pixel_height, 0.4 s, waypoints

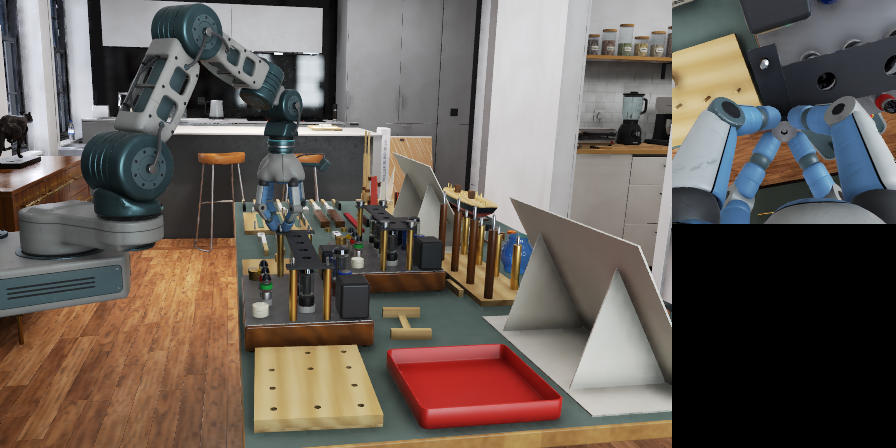R -118 290 1357, 0 100 0, -77 0 -64, 18, tips 0 -18 157, 18 0 157, 0 19 157, -18 0 157. Base. Camera 470, 0 21 98, 100 -2 0

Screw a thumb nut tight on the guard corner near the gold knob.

R280222180500511500485t500517490i474500485m500473484r525500485 B500500500
